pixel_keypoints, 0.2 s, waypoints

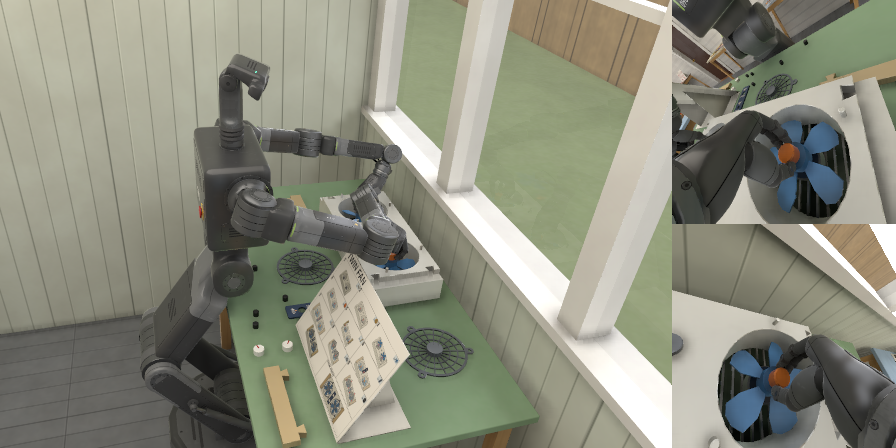R 180 95 1917, -6 84 54, 96 19 -19, 23, tips 15 27 124, 23 65 125, 6 65 125, -10 43 56, -22 42 51. L 99 -54 2138, -7 84 54, 69 -35 64, 23, tips 14 -27 124, 23 -66 125, 6 -65 125, -10 -43 56, -22 -42 51. Base. Camera 2006, 6 -84 -54

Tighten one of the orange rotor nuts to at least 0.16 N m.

R558496500547540501562544500t500499500i500501500m500501500r500500500l500500500 L529433501531472503521480499t500501500i500499500m500499500r500500500l500500500 B500500500
